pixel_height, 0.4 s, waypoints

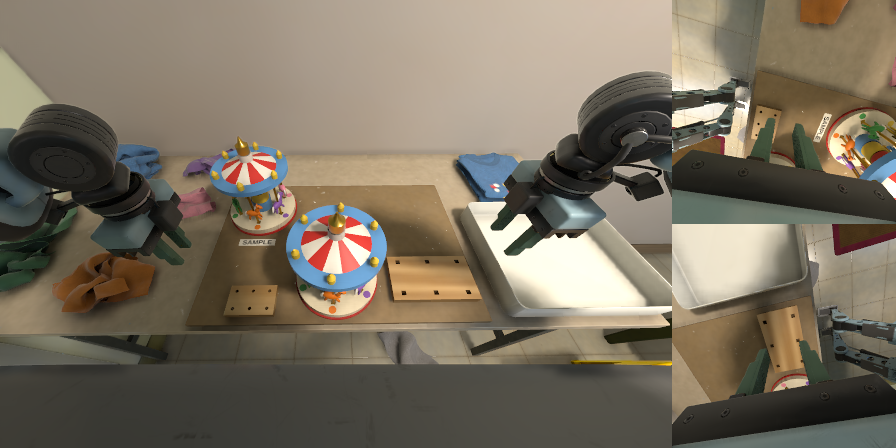R 299 321 227, 0 100 0, 1 0 -100, 43. L -283 346 214, 1 100 0, -4 0 100, 26. Base. Head 0 51. Camera 534, 0 78 62, 100 0 0

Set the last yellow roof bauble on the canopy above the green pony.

R506236213 L175250188500500500500 B500500500
